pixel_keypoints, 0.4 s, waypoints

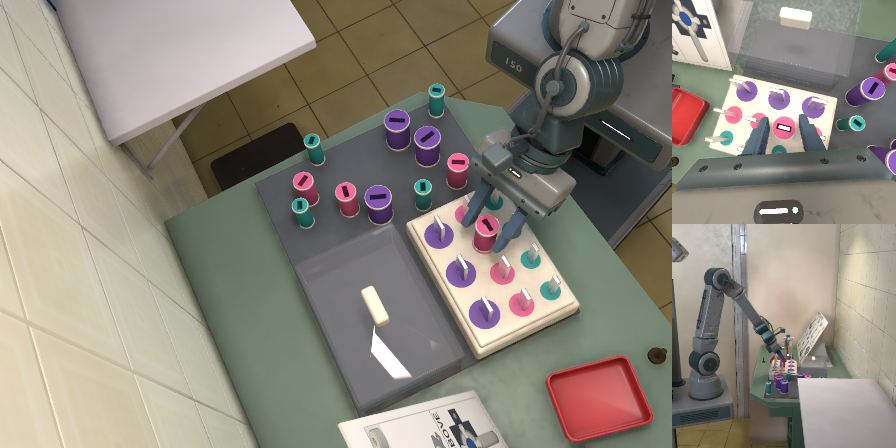R 192 7 817, -28 70 66, -68 -63 38, 40. Camera 874, -13 -40 -91

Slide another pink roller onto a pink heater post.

R694389480
